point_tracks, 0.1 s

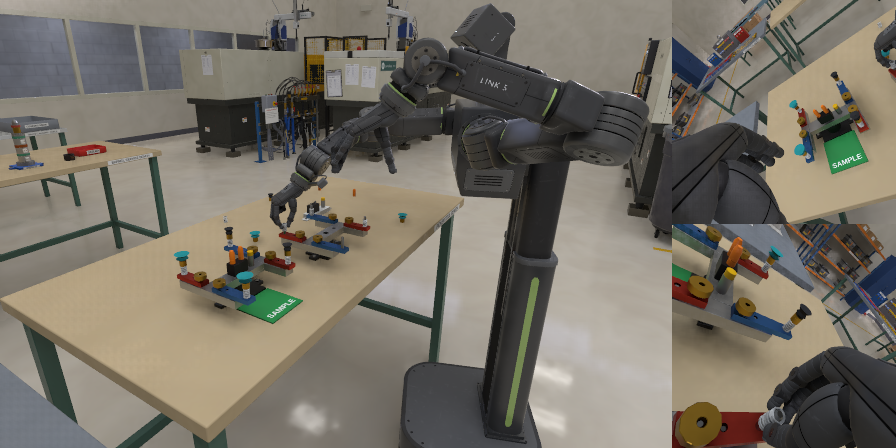R -148 0 1185, -3 94 33, -92 10 -38, 6, tips 13 29 104, 20 50 105, 6 46 105, -8 36 47, -18 35 43. L 52 -103 748, 0 93 36, 98 7 -19, 81, tips 13 10 103, 18 -89 104, 3 -89 105, -11 -90 102, -24 -88 86. Base. Camera 521, 0 -93 -36
0: (282.8, 182.2, 1.145)
1: (287.6, 222.6, 1.191)
2: (278.7, 223.6, 1.180)
3: (0.013, 0.029, 0.104)
4: (0.020, 0.050, 0.105)
5: (0.006, 0.046, 0.105)
6: (-0.008, 0.036, 0.047)
7: (-0.018, 0.035, 0.043)
10: (365.4, 97.0, 0.705)
11: (391.9, 167.4, 0.739)
12: (336.6, 165.0, 0.758)
13: (0.013, 0.010, 0.103)
14: (0.018, -0.089, 0.104)
15: (0.003, -0.089, 0.105)
16: (-0.011, -0.090, 0.102)
17: (-0.024, -0.088, 0.086)
base: (0.000, 0.000, 0.000)

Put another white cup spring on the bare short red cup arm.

0: (283.3, 184.8, 1.149)
1: (286.9, 225.0, 1.193)
2: (280.2, 225.8, 1.185)
3: (0.013, 0.038, 0.101)
4: (0.019, 0.043, 0.103)
5: (0.005, 0.043, 0.103)
7: (-0.018, 0.034, 0.043)
10: (365.5, 97.0, 0.705)
11: (391.9, 167.5, 0.739)
12: (336.6, 165.1, 0.758)
